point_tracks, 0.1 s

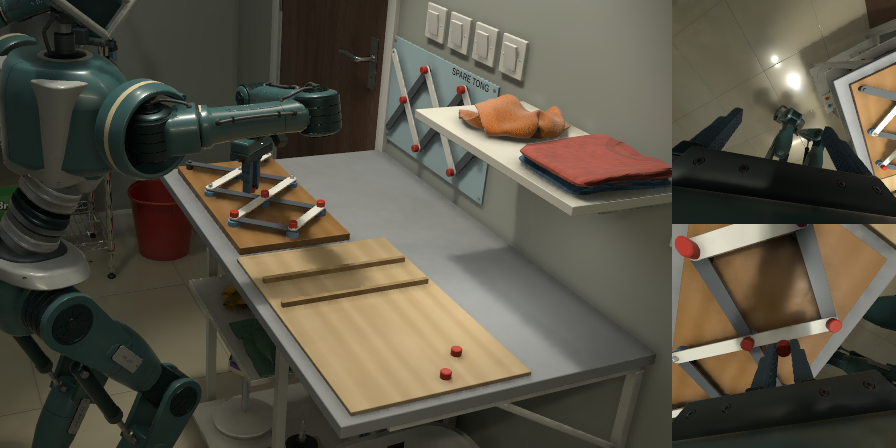R -194 -88 2014, -7 91 42, -43 35 -83, 19. L -601 -372 2161, -7 90 42, 96 17 -21, 110. Base. Camera 862, 7 -91 -42
0: (251.1, 134.7, 1.964)
1: (254.0, 181.9, 2.030)
2: (245.3, 187.3, 1.998)
10: (86.6, 21.9, 2.111)
11: (113.2, 74.6, 2.148)
12: (65.3, 67.4, 2.175)
base: (0.000, 0.000, 0.000)

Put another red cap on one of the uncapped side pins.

0: (234.6, 128.5, 1.994)
1: (235.6, 176.5, 2.053)
2: (231.5, 179.2, 2.036)
10: (86.6, 22.1, 2.111)
11: (113.2, 74.7, 2.148)
12: (65.2, 67.6, 2.176)
